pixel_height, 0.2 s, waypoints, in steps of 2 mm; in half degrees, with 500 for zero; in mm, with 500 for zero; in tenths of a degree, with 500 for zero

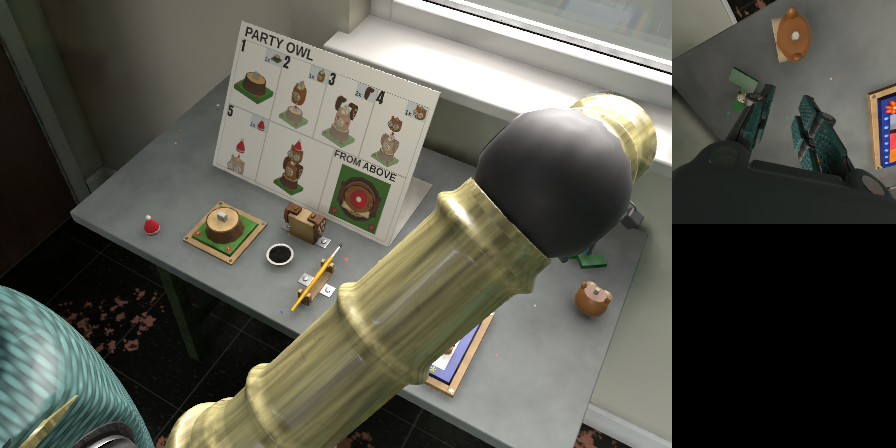R 401 838 672, 0 100 -1, -94 0 -33, 34. Base. Camera 1709, 0 76 65, 100 0 0

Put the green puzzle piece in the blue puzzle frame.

R593236434500504499500
